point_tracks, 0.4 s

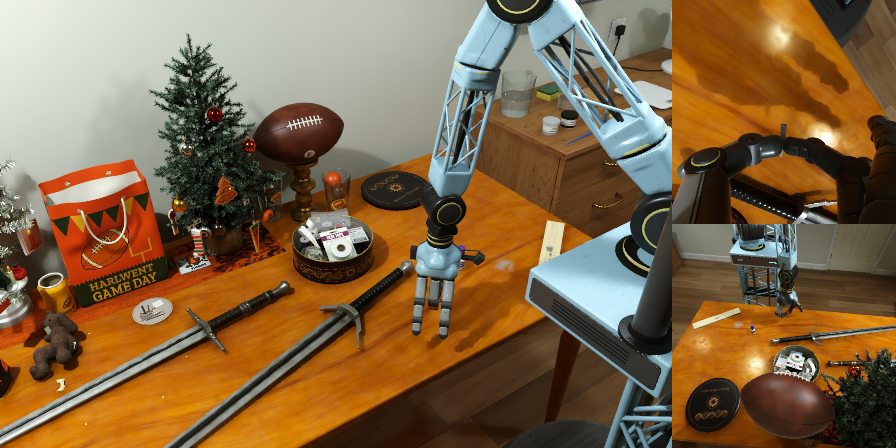R 240 183 1483, 4 82 57, -24 56 -79, 0, tips 0 -14 158, 30 109 168, 0 9 159, -30 110 168. Camera 1060, -3 -82 -57
0: (437.3, 259.9, 1.415)
1: (434.8, 296.3, 1.491)
2: (433.9, 301.8, 1.475)
3: (0.000, -0.014, 0.158)
4: (0.030, 0.109, 0.168)
5: (0.000, 0.009, 0.159)
6: (-0.030, 0.110, 0.168)

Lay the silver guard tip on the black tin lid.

0: (429.5, 231.1, 1.482)
1: (427.6, 267.3, 1.558)
2: (426.6, 272.3, 1.543)
3: (0.000, -0.012, 0.157)
4: (0.030, 0.115, 0.164)
5: (0.000, 0.007, 0.159)
6: (-0.030, 0.115, 0.165)
